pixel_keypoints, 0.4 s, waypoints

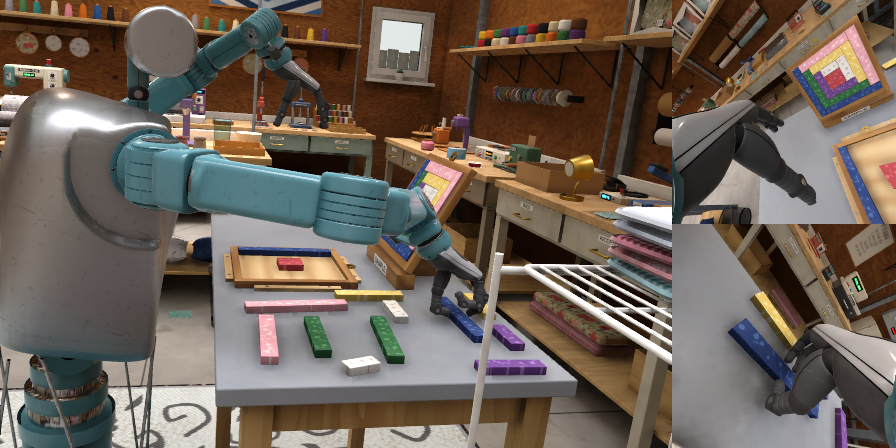R 225 174 1128, -4 100 4, 97 3 22, 19, tips 16 23 107, 17 70 108, 6 43 74. L -79 -231 1397, -8 97 23, -87 4 -48, 96, tips 15 12 123, 21 -106 124, 4 -106 125. Base. Camera 411, 8 -97 -23

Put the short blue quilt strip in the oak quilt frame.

R623543500613640500629640499t501505500i501495500m500500500 L468267500 B500500500
